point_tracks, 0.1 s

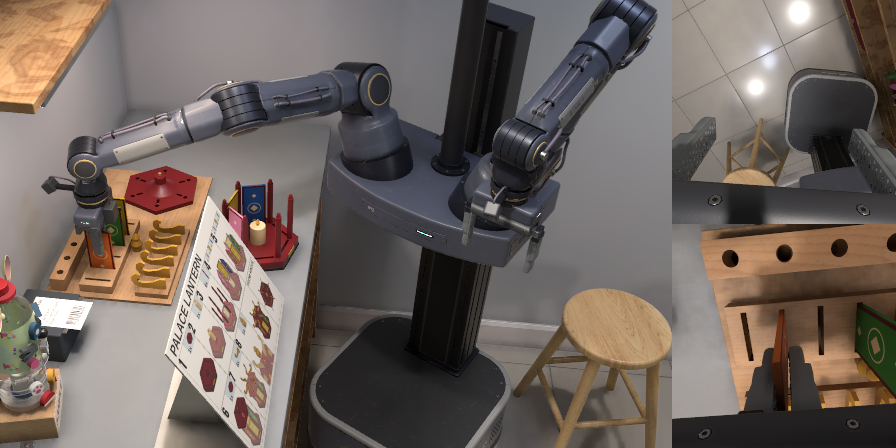R -497 46 1849, -4 78 62, 8 -62 78, 8. L 285 47 1552, -5 78 62, -82 -39 43, 110. Base. Camera 1292, 5 -78 -62
0: (91.6, 199.5, 1.774)
1: (96.9, 249.4, 1.838)
2: (100.8, 240.8, 1.860)
10: (508.1, 195.3, 1.477)
11: (464.2, 235.3, 1.579)
12: (530.0, 264.9, 1.524)
base: (0.000, 0.000, 0.000)

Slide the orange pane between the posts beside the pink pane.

0: (91.6, 199.4, 1.774)
1: (97.5, 248.0, 1.841)
2: (100.3, 241.9, 1.857)
10: (507.9, 195.3, 1.477)
11: (464.1, 235.3, 1.579)
12: (529.9, 264.8, 1.524)
